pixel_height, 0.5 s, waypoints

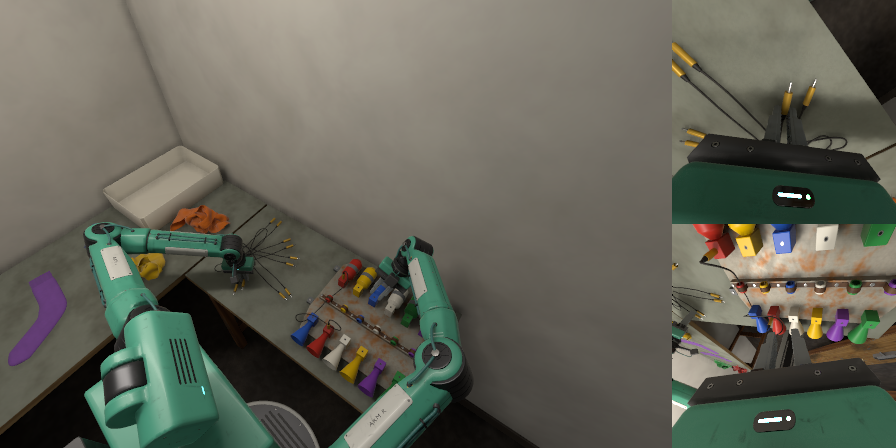R 149 948 525, -49 85 -21, 78 31 -54, 22. L -344 1111 675, 1 100 1, -100 1 3, 10. Base. Camera 1145, 1 76 66, 100 -1 0

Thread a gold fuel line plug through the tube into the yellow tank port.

R377293197500500500500 L238244171533598496490 B500500500
